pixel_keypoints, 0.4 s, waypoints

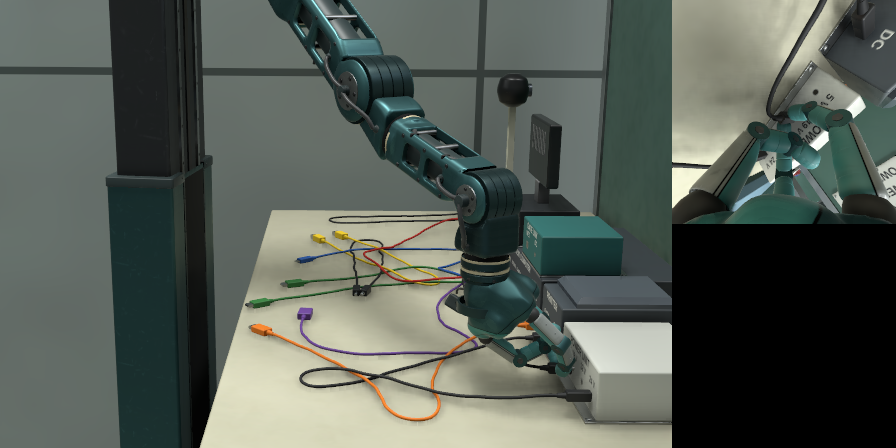R 276 181 1211, 64 73 24, 76 -64 -9, 20, tips 0 28 104, 12 7 149, -10 6 148. Base. Camera 480, 1 -97 -23

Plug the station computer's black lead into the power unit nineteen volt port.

R667612500717722499732703501t500500499i485492491m513493492 B500500500
